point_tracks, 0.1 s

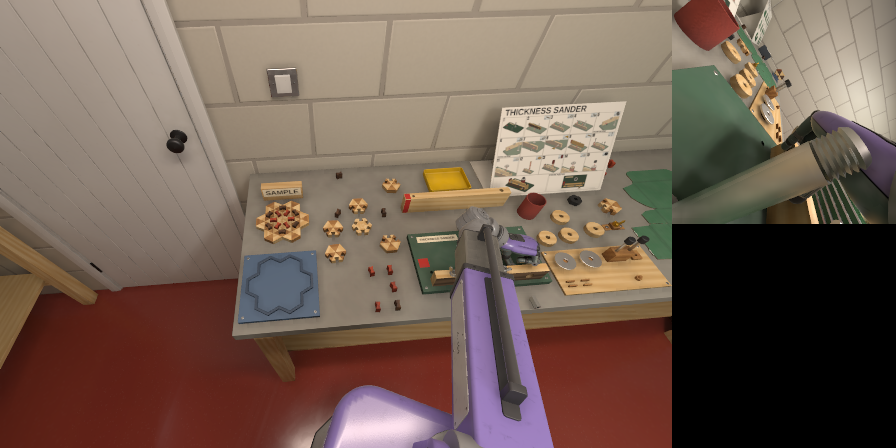R 543 117 897, 38 80 46, 92 -27 -29, 16, tips 15 24 122, 15 76 123, 6 35 84, -8 31 75, -18 31 66. Base. Camera 831, 0 -60 -80
0: (518.4, 230.9, 0.842)
1: (516.2, 265.1, 0.902)
2: (529.9, 262.2, 0.892)
3: (0.015, 0.024, 0.122)
4: (0.015, 0.076, 0.123)
5: (0.006, 0.035, 0.084)
6: (-0.008, 0.031, 0.075)
7: (-0.018, 0.031, 0.066)
base: (0.000, 0.000, 0.000)

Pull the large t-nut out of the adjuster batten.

0: (517.3, 231.5, 0.843)
1: (516.8, 265.4, 0.902)
2: (529.4, 262.7, 0.891)
3: (0.015, 0.028, 0.122)
4: (0.015, 0.072, 0.123)
5: (0.007, 0.036, 0.086)
6: (-0.009, 0.031, 0.078)
7: (-0.018, 0.033, 0.071)
